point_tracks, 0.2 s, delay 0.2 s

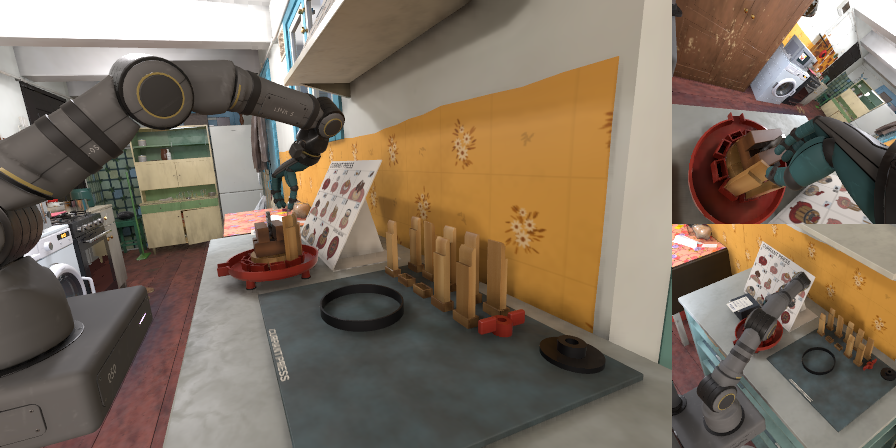R -117 -46 747, -2 97 24, -80 -16 58, 18, tips 13 24 104, 18 54 106, 3 55 105. Base. Camera 282, -8 -98 -20
0: (283.4, 149.9, 0.718)
1: (290.4, 204.0, 0.736)
2: (278.8, 202.0, 0.758)
3: (0.013, 0.024, 0.104)
4: (0.018, 0.054, 0.106)
5: (0.003, 0.055, 0.105)
base: (0.000, 0.000, 0.000)

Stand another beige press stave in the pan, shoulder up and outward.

0: (305.8, 133.6, 0.672)
1: (311.3, 192.0, 0.690)
2: (305.0, 189.0, 0.724)
